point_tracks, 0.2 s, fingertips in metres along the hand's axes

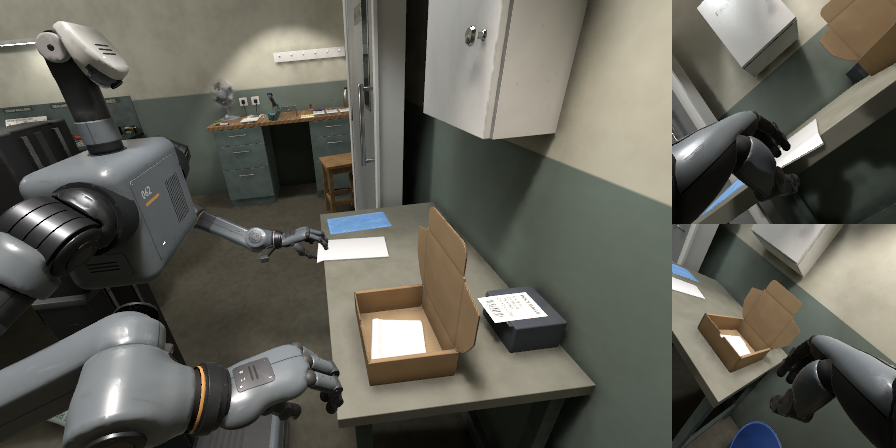R -40 234 417, 38 73 57, 80 -57 19, 28, tips 16 25 124, 26 69 125, 6 69 124, -15 70 121. L -57 93 1084, 76 54 36, -65 70 30, 36, tips 17 -21 123, 26 -73 124, 6 -73 124, -13 -40 67. Base. Camera 589, -8 -88 -47
0: (259.5, 353.4, 0.349)
1: (290.9, 408.6, 0.413)
2: (320.1, 384.7, 0.422)
3 thumb: (0.016, 0.025, 0.124)
4 index: (0.026, 0.069, 0.125)
5 middle: (0.006, 0.069, 0.124)
6 ring: (-0.015, 0.070, 0.121)
10: (291.1, 231.3, 1.040)
11: (313.6, 254.9, 1.092)
12: (323.8, 244.2, 1.075)
13 thumb: (0.017, -0.021, 0.123)
14 index: (0.026, -0.073, 0.124)
15 middle: (0.006, -0.073, 0.124)
16 ring: (-0.013, -0.040, 0.067)
base: (0.000, 0.000, 0.000)

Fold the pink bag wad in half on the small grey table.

0: (259.4, 353.6, 0.348)
1: (290.7, 408.8, 0.413)
2: (320.1, 384.8, 0.422)
3 thumb: (0.016, 0.024, 0.124)
4 index: (0.025, 0.069, 0.125)
10: (291.0, 231.0, 1.038)
11: (314.4, 254.0, 1.089)
12: (323.1, 244.7, 1.074)
13 thumb: (0.017, -0.024, 0.123)
14 index: (0.026, -0.070, 0.124)
15 middle: (0.006, -0.069, 0.124)
